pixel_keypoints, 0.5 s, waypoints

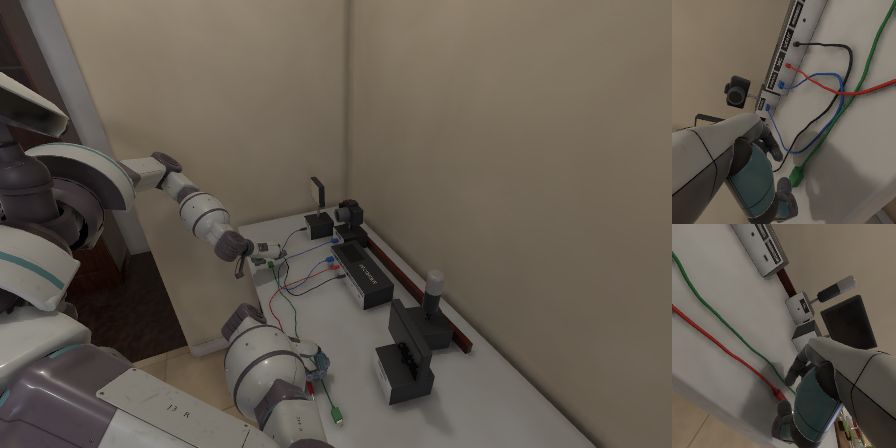R -71 434 810, 23 97 9, 94 -25 25, 13, tips 24 35 134, 26 81 135, 9 54 93. L -274 150 1252, -13 39 91, -93 28 -25, 17, tips 24 -32 133, 25 -84 135, 8 -54 92. Base. Camera 805, -1 -86 -51

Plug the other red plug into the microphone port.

R465686508469751507481744506t501499500i500499500m500500500 L431539500t500500500i499500500m500500500 B500500500
